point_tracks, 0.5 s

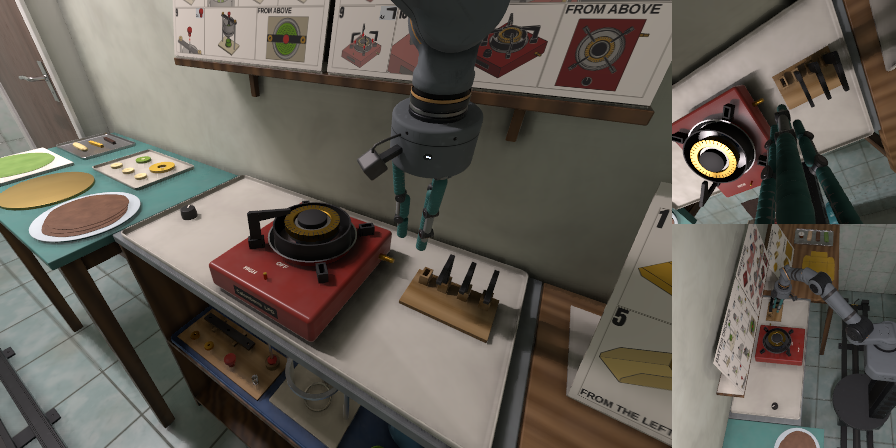R 127 13 491, 6 71 70, 95 18 -27, 28. Base. Camera 434, 0 -83 -56
0: (426.3, 167.3, 0.408)
1: (400.1, 228.1, 0.498)
2: (431.2, 233.9, 0.485)
base: (0.000, 0.000, 0.000)

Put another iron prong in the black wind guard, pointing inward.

0: (461.8, 199.9, 0.410)
1: (435.7, 248.9, 0.508)
2: (466.1, 259.5, 0.486)
